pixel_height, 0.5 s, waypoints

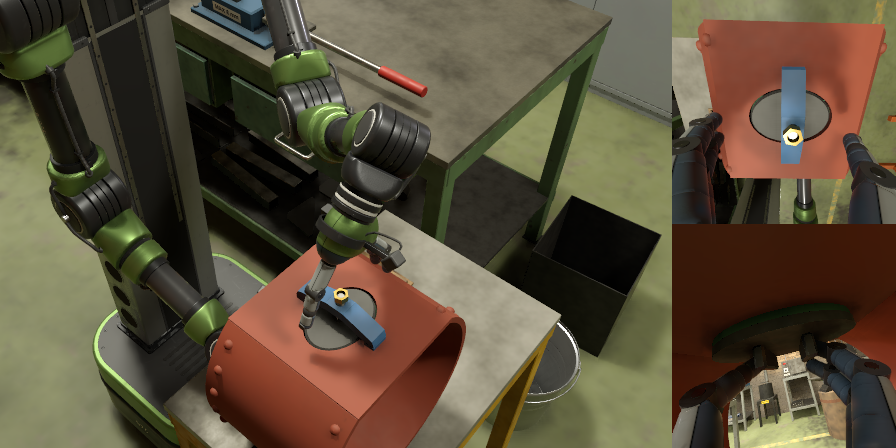R 12 897 626, 61 -58 -54, -57 15 -81, 43, tips 0 -27 143, 12 34 146, -12 32 147. L 20 799 626, 0 100 0, -70 -1 -71, 126, tips 0 75 146, 12 -74 146, -12 -74 147. Base. Camera 1169, 1 73 68, 100 -1 0

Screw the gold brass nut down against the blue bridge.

R339326278499500500485t500525491i500473493m500476492 L363269366501460500500t500499500i500500500m500501500 B500500500
